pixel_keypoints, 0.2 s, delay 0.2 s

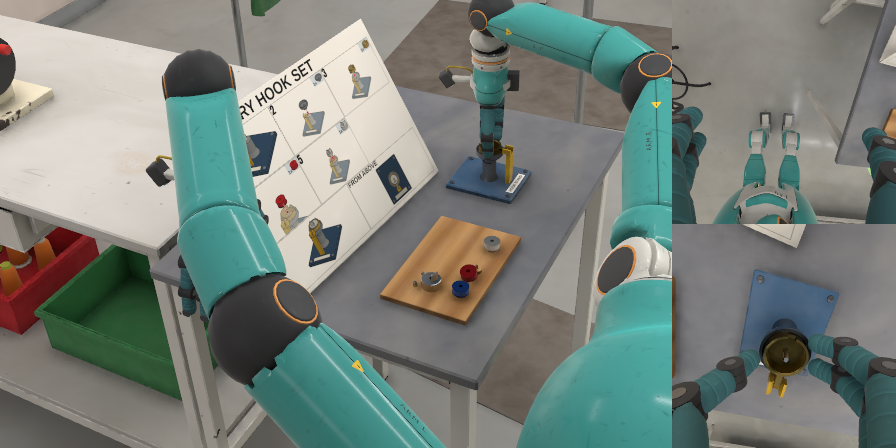R 260 -140 1622, 8 80 60, 20 -60 77, 39, tips 0 -29 145, 12 28 146, -12 28 146. L -121 48 1106, 7 80 60, 42 -57 71, 126, tips 0 75 145, 12 -74 147, -12 -74 147. Base. Camera 955, -7 -80 -59

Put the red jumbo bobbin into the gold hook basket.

R650275487649387486652355490t500496500i500504500m500503500 L380432500 B500500500
